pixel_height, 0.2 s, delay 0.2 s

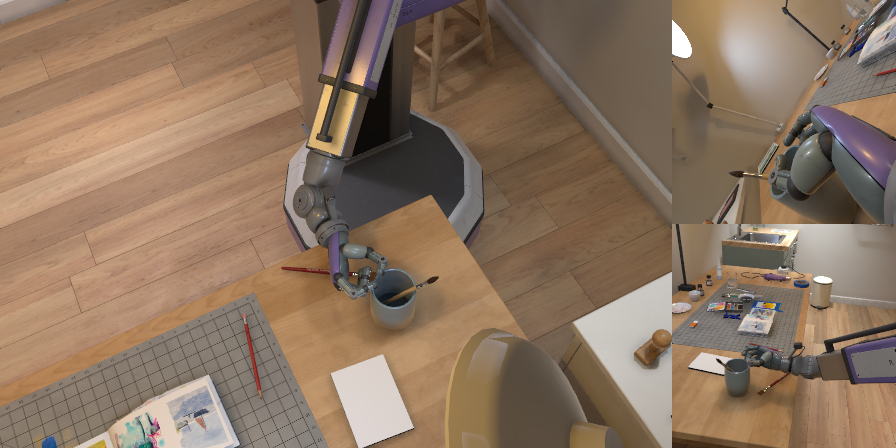R 30 1211 588, 89 -7 -45, -45 3 -89, 1, tips 18 32 105, 19 62 105, 7 33 79, -8 29 71, -18 30 62. Camera 1337, -4 86 51, 100 4 0

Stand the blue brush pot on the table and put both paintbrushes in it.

R379279128500500501507t500496500i499505500m500501506r499501505l500502504
